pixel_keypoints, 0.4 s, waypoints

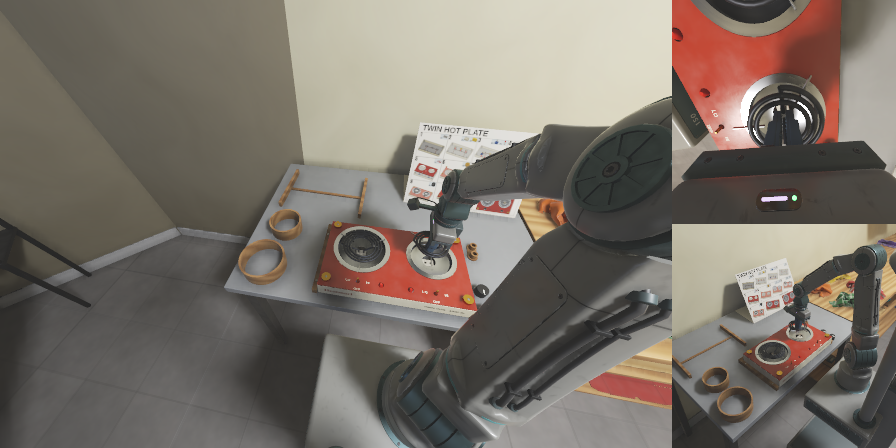R 272 68 651, -2 66 75, 26 -72 65, 5. Base. Camera 633, 0 -66 -75

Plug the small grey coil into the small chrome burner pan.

R610503524595546525594538516 B500500500
